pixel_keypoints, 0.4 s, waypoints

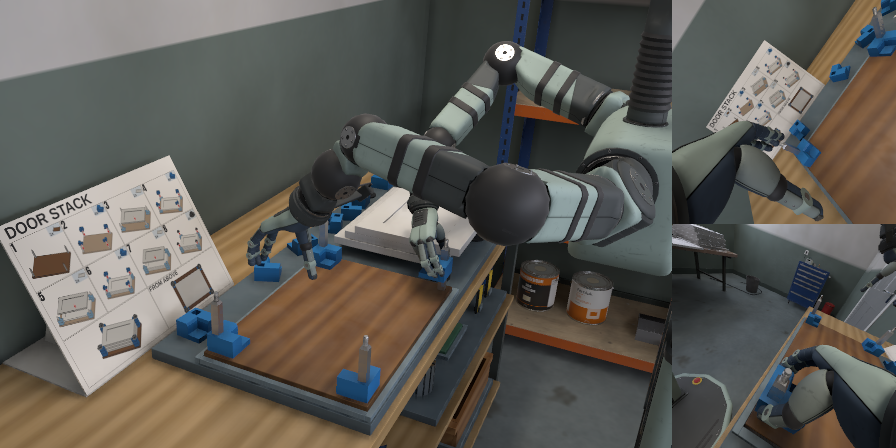R 210 82 1353, 40 90 17, -46 36 -81, 46, tips 12 9 104, 20 68 105, 6 68 105, -9 35 47. L -78 64 1078, -3 91 41, 84 24 -49, 81, tips 13 10 103, 18 -89 104, 3 -89 105, -11 -90 102. Base. Camera 716, 3 -91 -41

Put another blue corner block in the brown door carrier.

R581502511608575506600592514t500502500i500499500m500499500r500501499 L450452500476572500425546500 B500500499
